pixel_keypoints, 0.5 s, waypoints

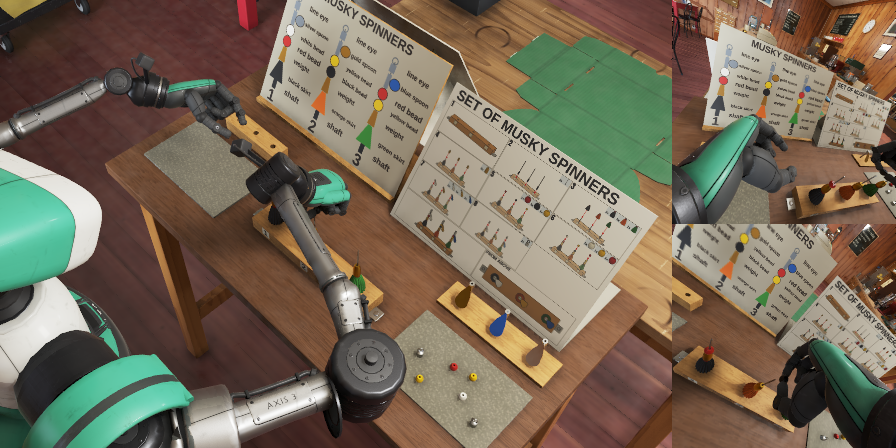R -30 -16 1292, -1 60 80, 72 -55 42, 2, tips 18 34 106, 18 58 108, 6 44 65, -10 42 57, -22 41 52. L -195 -187 1398, 67 73 8, -62 63 -47, 14, tips 15 -27 124, 15 -68 126, 6 -43 74, -10 -40 66, -21 -39 60. Base. Camera 1181, 1 -60 -80

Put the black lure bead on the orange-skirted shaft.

R478418506476489506483481505t500504498i501495497m500500500r500500500l500500500 L353281500391358501402345499t500500500i500501500m500500500r500500500l500500500 B500500500
